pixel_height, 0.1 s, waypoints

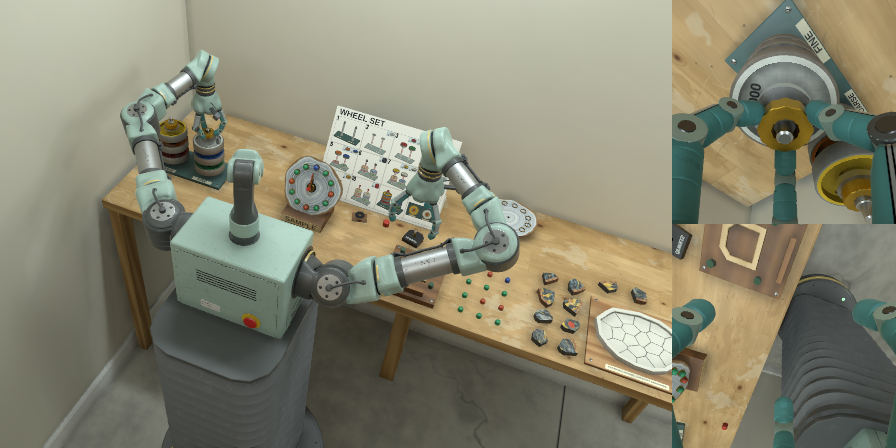R 317 1097 1157, -1 100 0, -50 0 -86, 110, tips 0 -63 147, 54 31 147, -54 31 147. L -298 1229 1638, 0 100 0, -51 0 -86, 35, tips 0 26 146, 21 -12 146, -22 -11 146. Base. Camera 1409, 7 70 71, 100 -10 0

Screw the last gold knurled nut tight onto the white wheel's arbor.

R416218312500500500501t500499500i501500500m500501500 L207132173500501500486t500489496i488508495m512510494 B500500500
